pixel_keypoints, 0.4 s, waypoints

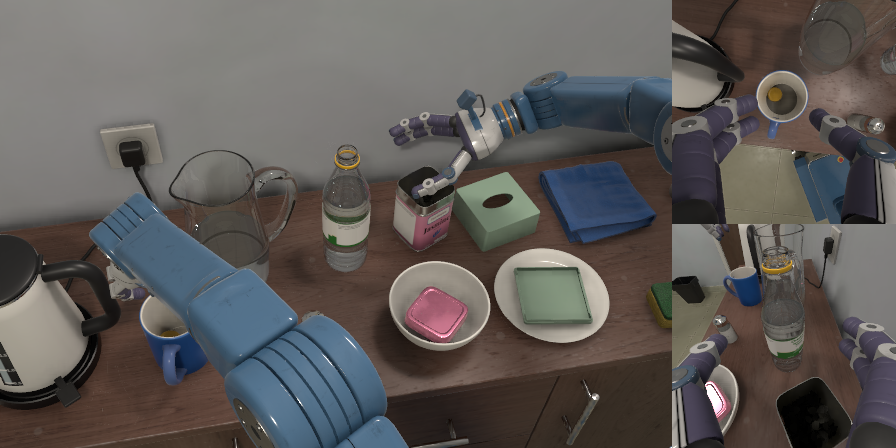R 119 -100 1196, -91 38 18, -18 -74 65, 112, tips 0 -65 145, 12 64 147, -12 63 147. L -238 76 1023, -10 27 96, 97 -20 16, 49, tips 0 34 145, 12 -33 146, -12 -32 146. Camera 1074, 0 -64 -77

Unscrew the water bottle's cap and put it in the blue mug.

done
